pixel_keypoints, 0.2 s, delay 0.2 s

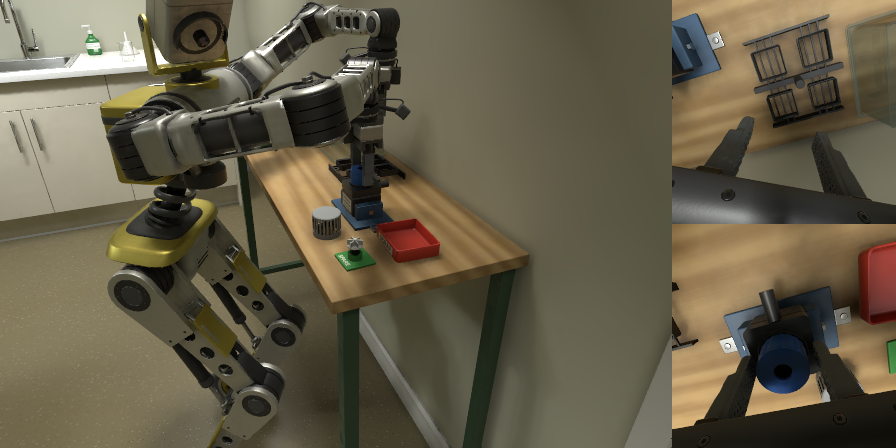R 55 -107 1011, 2 88 48, 31 45 -84, 58. L 109 -266 1152, 2 88 48, 17 -48 86, 60. Base. Camera 483, -2 -88 -48

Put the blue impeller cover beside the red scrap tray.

R525342500520418490529431510 B500500500
